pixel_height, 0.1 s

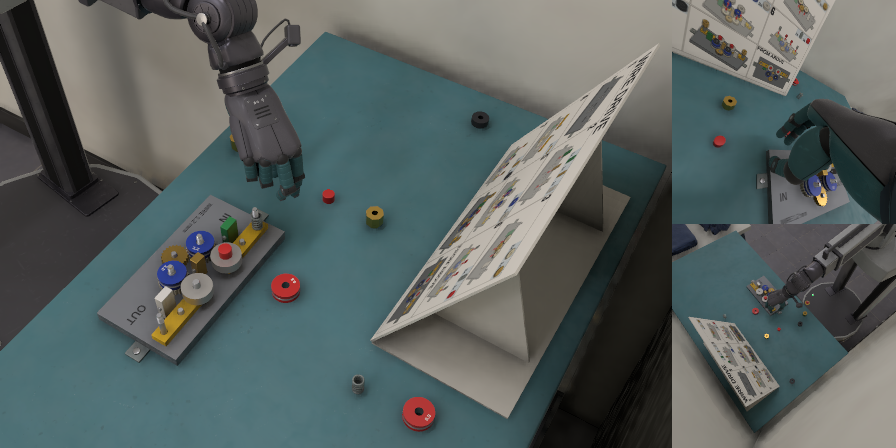R -68 797 731, 0 100 0, 47 0 -88, 28, tips 15 27 122, 24 71 123, 6 68 123, -9 31 75, -18 32 67. Base. Camera 890, 1 77 63, 100 -1 0

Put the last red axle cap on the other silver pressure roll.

R311167083500480499500t500500500i500499500m500501500r500501501l500501502 B500500500
